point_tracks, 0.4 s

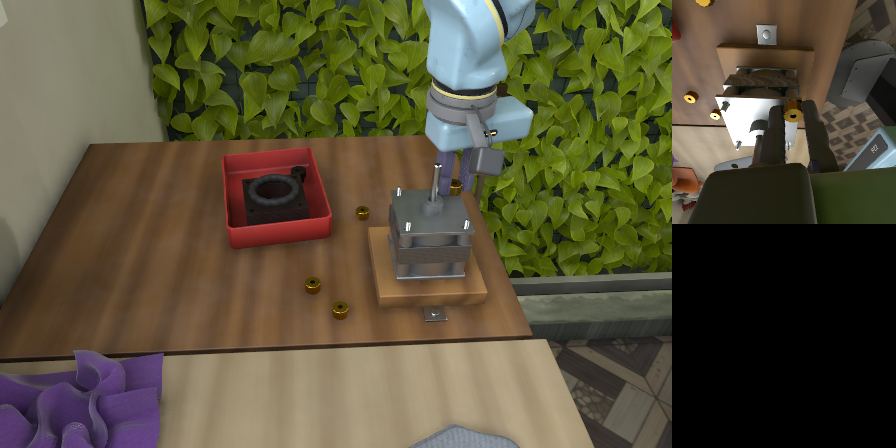R 125 -47 623, -1 78 63, 95 -19 25, 16. Camera 463, 1 -77 -63
0: (463.5, 80.6, 0.548)
1: (432.4, 184.0, 0.619)
2: (461.7, 178.4, 0.628)

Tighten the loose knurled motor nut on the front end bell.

0: (463.4, 77.6, 0.553)
1: (439.4, 174.4, 0.634)
2: (455.3, 180.5, 0.625)
